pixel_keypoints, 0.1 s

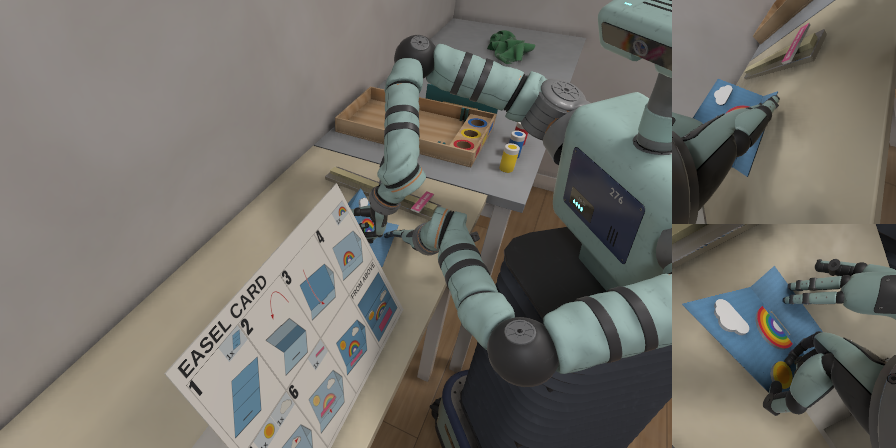R 30 11 1023, -83 23 51, 48 75 45, 17, tips 15 18 91, 14 59 91, 5 38 52. L 170 86 1045, 0 76 65, 48 57 -66, 24, tips 46 -87 62, 23 -121 81, 3 -127 87. Base. Camera 737, 0 -76 -65

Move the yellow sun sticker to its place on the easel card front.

R561488501507495500516517503t499496500i500504500m500500500 L579497507578565507570554499t500500500i500501501m504522517 B500500500
